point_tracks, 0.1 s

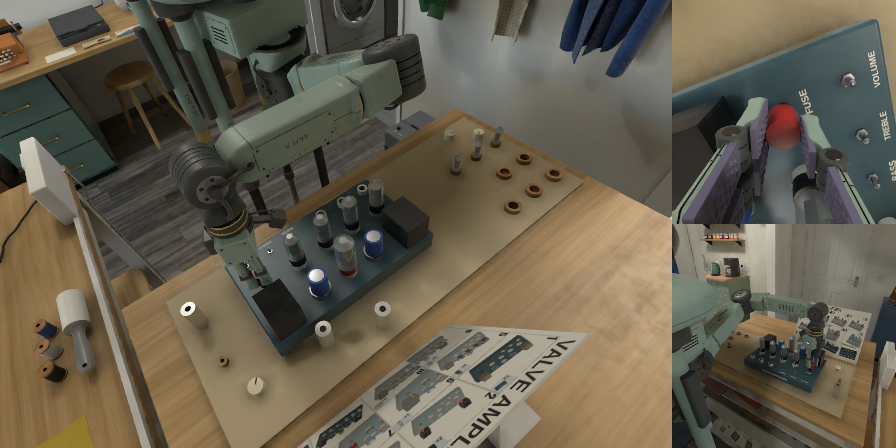R -146 89 654, 12 62 78, -26 -73 63, 23. Base. Camera 655, -12 -62 -77
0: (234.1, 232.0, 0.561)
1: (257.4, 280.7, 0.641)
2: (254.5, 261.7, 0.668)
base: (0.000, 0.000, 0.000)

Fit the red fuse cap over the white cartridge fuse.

0: (234.9, 233.6, 0.564)
1: (257.9, 280.8, 0.645)
2: (255.3, 263.8, 0.670)
